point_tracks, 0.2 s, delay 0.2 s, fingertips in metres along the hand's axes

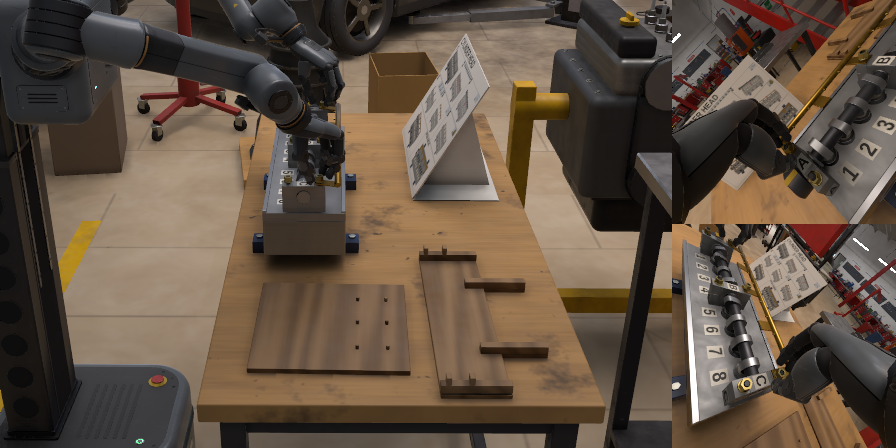R -33 -95 1693, 5 87 49, 72 -37 59, 21, tips 17 28 123, 25 66 125, 6 65 124, -13 41 67. L -35 -283 2066, 6 90 43, -94 -9 33, 21, tips 17 -28 123, 25 -66 124, 6 -65 124, -13 -40 67. Base. Camera 865, 0 -89 -45
0: (312.7, 111.2, 1.634)
1: (308.8, 175.5, 1.681)
2: (325.1, 168.0, 1.705)
3 thumb: (0.017, 0.028, 0.123)
4 index: (0.025, 0.066, 0.125)
5 middle: (0.006, 0.065, 0.124)
6 ring: (-0.013, 0.041, 0.067)
10: (315.8, 44.9, 2.014)
11: (311.0, 96.8, 2.073)
12: (328.0, 97.7, 2.059)
13 thumb: (0.017, -0.028, 0.123)
14 index: (0.025, -0.066, 0.124)
15 middle: (0.006, -0.065, 0.124)
16 ring: (-0.013, -0.040, 0.067)
base: (0.000, 0.000, 0.000)

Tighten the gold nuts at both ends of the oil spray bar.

0: (315.5, 112.3, 1.633)
1: (314.6, 177.5, 1.676)
2: (320.1, 167.4, 1.711)
3 thumb: (0.017, 0.029, 0.124)
4 index: (0.025, 0.065, 0.125)
5 middle: (0.006, 0.066, 0.125)
6 ring: (-0.013, 0.040, 0.066)
10: (317.1, 46.4, 2.007)
11: (312.5, 100.0, 2.057)
12: (328.8, 96.2, 2.072)
15 middle: (0.006, -0.066, 0.125)
16 ring: (-0.013, -0.040, 0.066)
